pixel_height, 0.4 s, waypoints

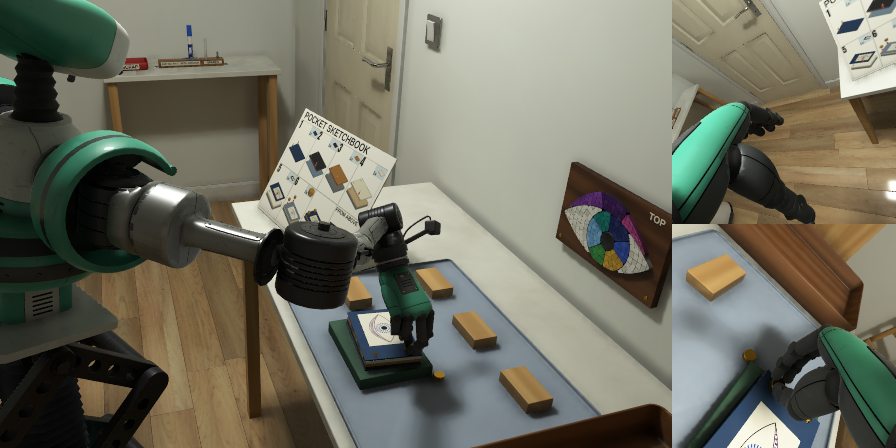R 158 697 923, 1 100 2, 45 1 -89, 3, tips 14 40 122, 23 55 124, 6 60 124, -10 42 56, -22 41 51. L -552 385 1505, 0 100 0, -69 0 -72, 96, tips 15 12 123, 21 -106 124, 4 -106 125, -13 -107 122, -28 -104 102. Base. Camera 771, 2 45 89, 100 -3 0

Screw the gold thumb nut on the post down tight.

R409345064500592502497t503520491i498492497m500489495r500500500l500500500 L095072387500500500500 B500500500
